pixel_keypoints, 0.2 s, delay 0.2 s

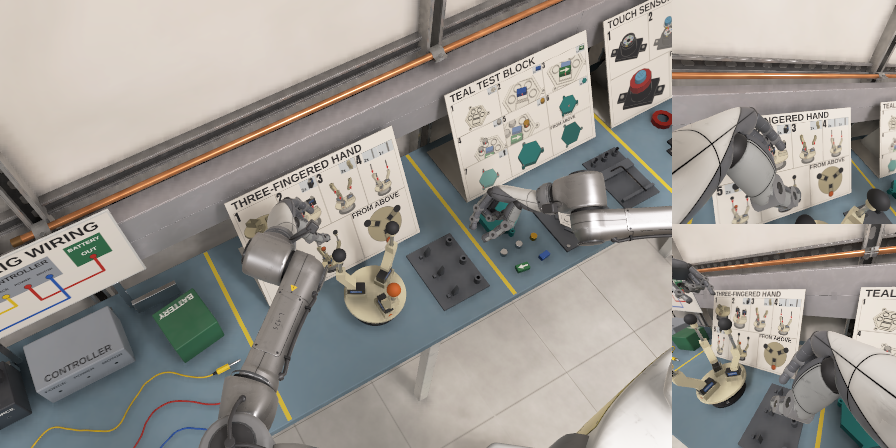R 315 13 1393, -48 73 49, -58 -68 45, 10, tips 15 32 134, 16 69 136, 7 47 80, -11 43 71. L -39 -3 1313, 59 14 79, 48 73 -49, 37, tips 13 -14 134, 16 -88 135, 6 -47 80, -11 -44 71. Camera 1407, -5 -52 -85

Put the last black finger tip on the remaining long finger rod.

done
